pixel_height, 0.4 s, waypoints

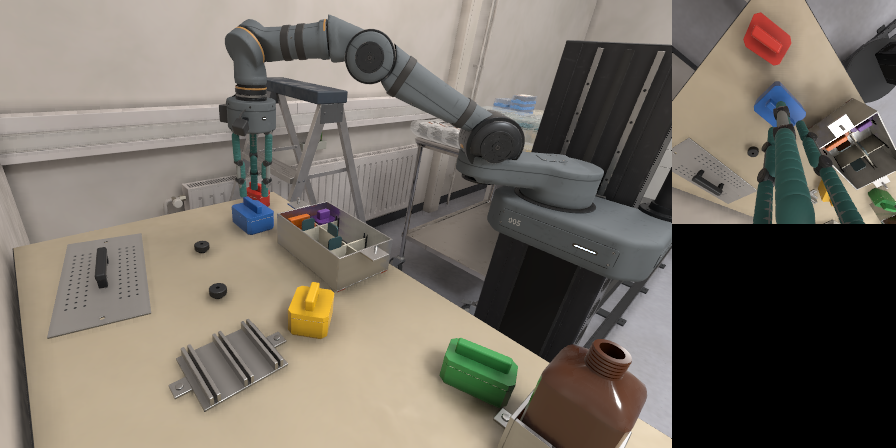R -168 314 783, 0 100 0, 76 0 65, 40. Base. Camera 409, 3 45 89, 100 -7 0

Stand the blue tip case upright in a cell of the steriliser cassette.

R253201061500500500500 B500500500
